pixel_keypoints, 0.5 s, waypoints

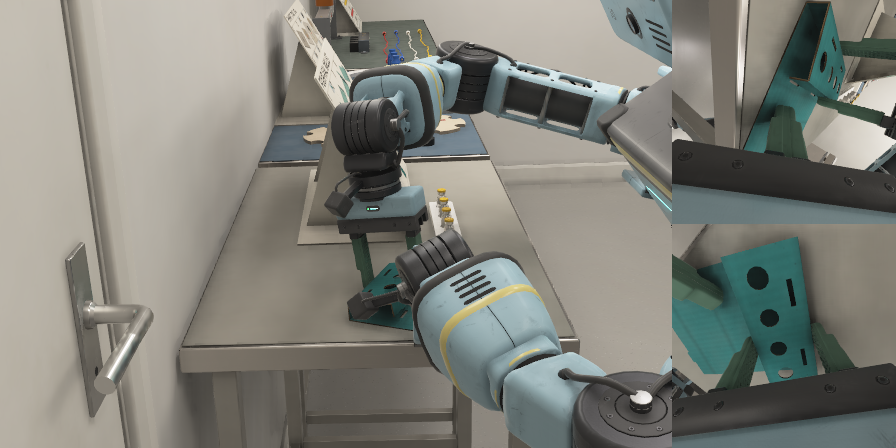R 77 73 1192, 18 94 27, -90 5 44, 62. L 118 112 1117, 6 30 95, 1 -95 30, 0. Base. Camera 1341, -4 -94 -34

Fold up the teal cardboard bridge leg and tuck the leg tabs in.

R555460495584590503531581499 L596608505592631504592654503 B500500500
